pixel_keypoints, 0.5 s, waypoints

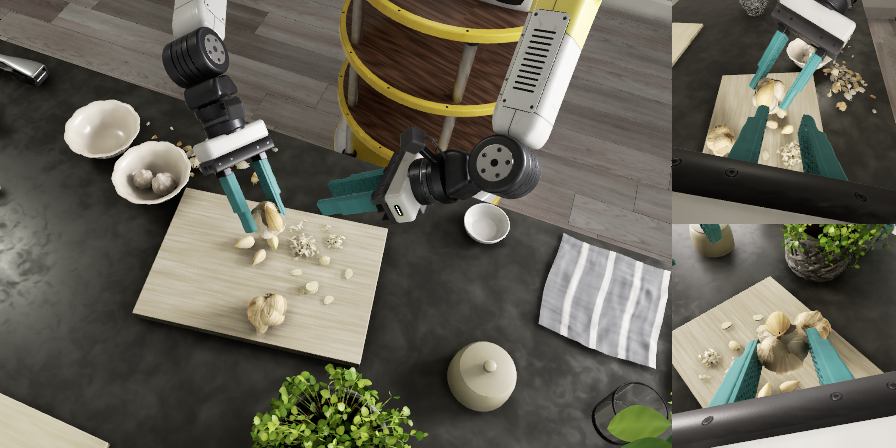R -115 -11 929, 36 91 22, -70 42 -57, 48. L -4 -40 872, -82 11 56, 35 -67 66, 34. Camera 951, 2 -51 -86

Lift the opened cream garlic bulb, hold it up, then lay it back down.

R405372504456456504434483503 L542447511485447518470480521
